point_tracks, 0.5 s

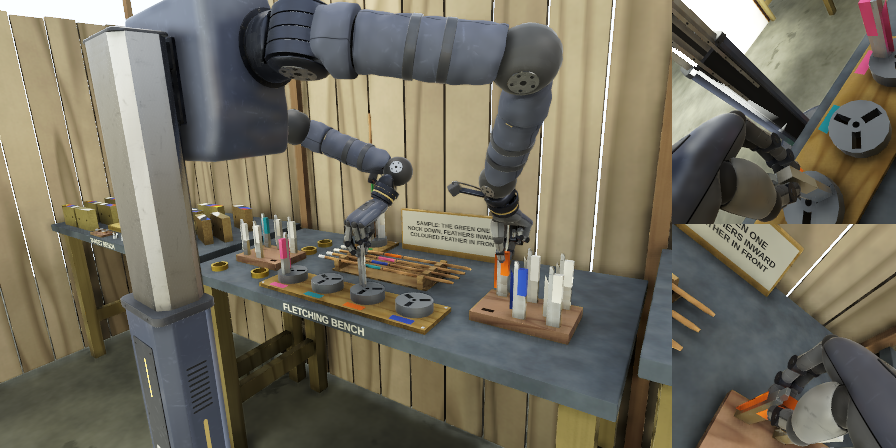R 395 74 999, 6 97 24, 63 -22 74, 6, tips 15 36 124, 23 57 125, 6 57 125, -10 43 56, -22 42 51. L 62 68 1080, 4 97 25, 92 -14 37, 6, tips 15 -35 124, 23 -56 126, 8 -57 125, -10 -43 56, -22 -41 51. Base. Camera 1221, -6 -97 -24
0: (504.5, 204.8, 0.970)
1: (500.5, 256.1, 0.989)
2: (504.2, 253.0, 1.008)
3: (0.015, 0.036, 0.124)
4: (0.023, 0.057, 0.125)
5: (0.006, 0.057, 0.125)
6: (-0.010, 0.043, 0.056)
7: (-0.022, 0.042, 0.051)
10: (357.9, 203.6, 1.050)
11: (363.8, 248.8, 1.085)
12: (354.8, 250.4, 1.075)
13: (0.015, -0.035, 0.124)
14: (0.023, -0.056, 0.126)
15: (0.008, -0.057, 0.125)
16: (-0.010, -0.043, 0.056)
17: (-0.022, -0.041, 0.051)
base: (0.000, 0.000, 0.000)

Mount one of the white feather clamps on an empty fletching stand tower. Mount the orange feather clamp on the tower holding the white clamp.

0: (503.0, 190.0, 0.961)
1: (499.0, 241.7, 0.983)
2: (502.2, 239.6, 0.997)
3: (0.016, 0.060, 0.114)
4: (0.021, 0.044, 0.119)
5: (0.006, 0.045, 0.119)
10: (358.0, 201.7, 1.049)
11: (364.9, 246.8, 1.085)
12: (353.6, 248.8, 1.074)
13: (0.015, -0.031, 0.124)
14: (0.024, -0.059, 0.126)
15: (0.008, -0.061, 0.125)
16: (-0.011, -0.042, 0.056)
17: (-0.021, -0.041, 0.052)
